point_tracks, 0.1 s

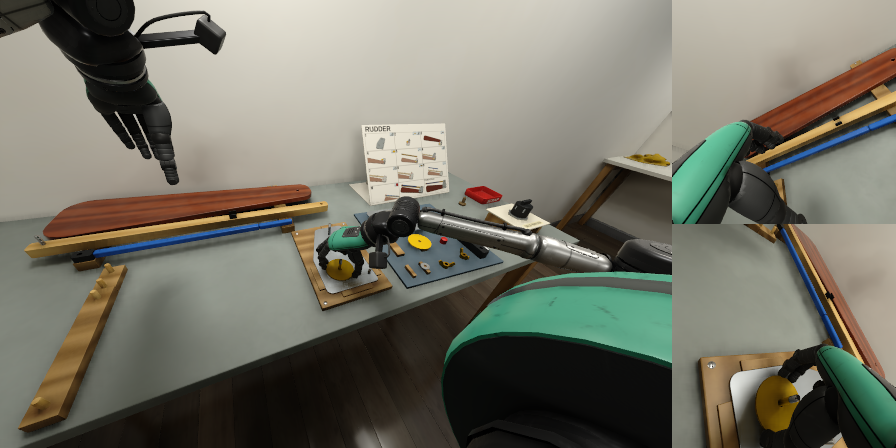R 9 109 554, -7 75 66, -92 -30 24, 64, tips 15 7 124, 24 84 125, 7 87 125, -9 41 65, -22 39 59. L -275 -99 367, -8 81 58, 57 52 -64, 96, tips 15 12 123, 21 -106 124, 4 -106 125, -13 -107 122, -28 -104 102. Base. Head -35 30. Camera 446, 7 -81 -58
0: (343.1, 232.1, 0.475)
1: (354.5, 273.1, 0.544)
2: (323.1, 261.4, 0.564)
3: (0.015, 0.007, 0.124)
4: (0.024, 0.084, 0.125)
5: (0.007, 0.087, 0.125)
6: (-0.009, 0.041, 0.065)
7: (-0.022, 0.039, 0.059)
10: (134.3, 74.5, 0.297)
11: (170.6, 175.7, 0.329)
12: (164.3, 151.2, 0.404)
13: (0.015, 0.012, 0.123)
14: (0.021, -0.106, 0.124)
15: (0.004, -0.106, 0.125)
16: (-0.013, -0.107, 0.122)
17: (-0.028, -0.104, 0.102)
base: (0.000, 0.000, 0.000)
head: (-0.611, 0.517)

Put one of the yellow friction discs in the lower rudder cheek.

0: (342.9, 233.4, 0.477)
1: (353.9, 273.8, 0.547)
2: (323.4, 262.5, 0.566)
3: (0.015, 0.008, 0.124)
4: (0.024, 0.082, 0.125)
10: (134.4, 74.6, 0.297)
11: (170.6, 175.7, 0.329)
12: (164.3, 151.3, 0.404)
